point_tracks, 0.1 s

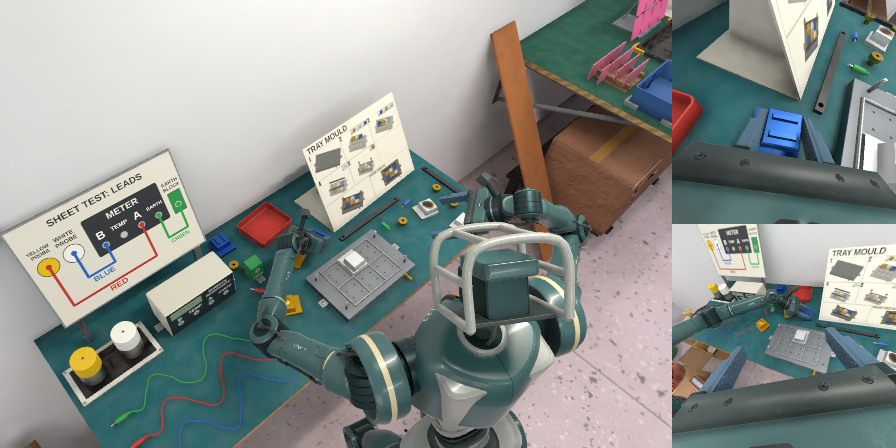R 260 -16 1314, -83 13 54, 30 -72 63, 110. L -54 37 1697, 38 -10 92, 85 43 -31, 47. Base. Camera 1362, 4 -64 -77
0: (488.1, 209.4, 1.249)
1: (435.5, 235.8, 1.274)
2: (444.6, 198.1, 1.355)
10: (301.5, 239.6, 1.587)
11: (326.9, 239.3, 1.687)
12: (309.3, 230.2, 1.707)
base: (0.000, 0.000, 0.000)

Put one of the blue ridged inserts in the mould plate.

10: (301.5, 238.3, 1.582)
11: (325.6, 237.4, 1.684)
12: (310.6, 229.7, 1.701)
